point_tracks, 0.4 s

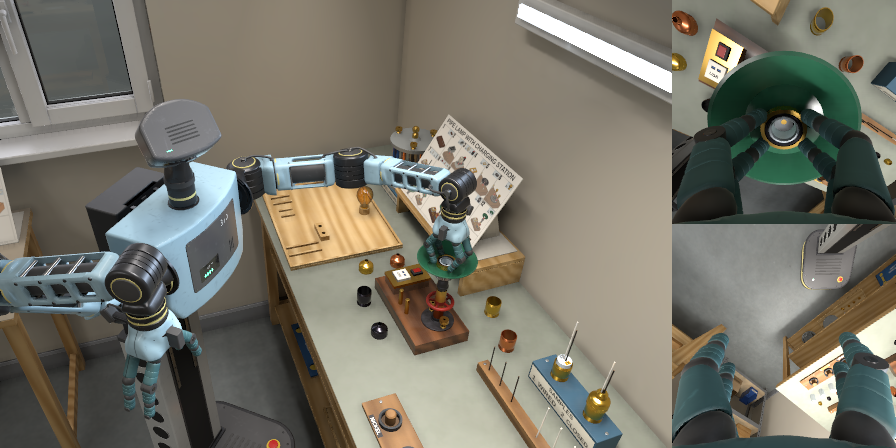R -281 248 929, 0 80 60, 37 -55 75, 112, tips 19 -66 131, 19 66 131, -19 66 131, -19 -66 131. L 279 90 1430, 0 80 59, 76 39 -53, 33, tips 19 25 131, 19 -25 131, -19 -24 131, -19 24 131. Base. Camera 1175, 0 -80 -59
0: (149.5, 322.9, 0.857)
1: (138.2, 405.7, 0.879)
2: (186.3, 345.2, 0.978)
3: (0.019, -0.066, 0.131)
4: (0.019, 0.066, 0.131)
5: (-0.019, 0.066, 0.131)
6: (-0.019, -0.066, 0.131)
10: (451.4, 220.3, 1.359)
11: (454.8, 263.1, 1.416)
12: (436.6, 254.2, 1.444)
13: (0.019, 0.025, 0.131)
14: (0.019, -0.025, 0.131)
15: (-0.019, -0.024, 0.131)
16: (-0.019, 0.024, 0.131)
base: (0.000, 0.000, 0.000)

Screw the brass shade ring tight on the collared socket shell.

0: (149.6, 322.9, 0.857)
1: (138.3, 405.7, 0.879)
2: (186.4, 345.3, 0.978)
10: (451.1, 220.0, 1.359)
11: (445.3, 263.3, 1.415)
12: (445.8, 253.6, 1.446)
13: (0.018, 0.015, 0.128)
14: (0.019, -0.010, 0.126)
15: (-0.019, -0.010, 0.126)
16: (-0.019, 0.010, 0.127)
